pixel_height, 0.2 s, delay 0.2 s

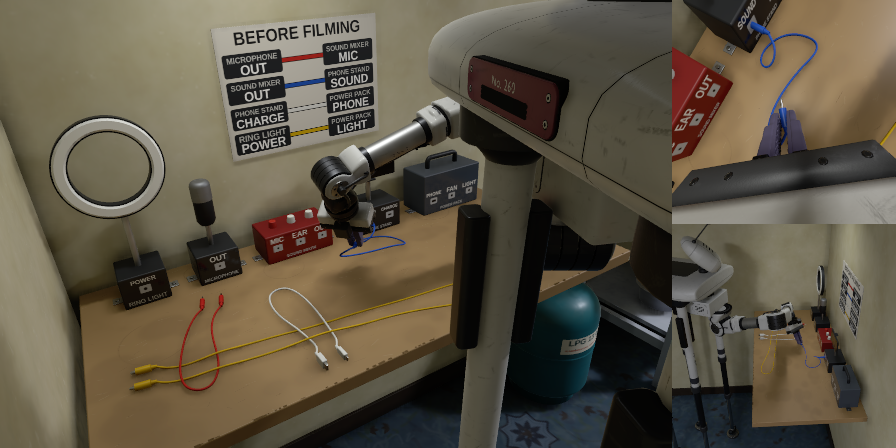R 10 503 945, 18 86 47, 94 -1 -34, 10. Base. Camera 583, -3 44 90, 100 7 0

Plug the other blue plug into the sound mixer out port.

R351234078500427500491 B500500500
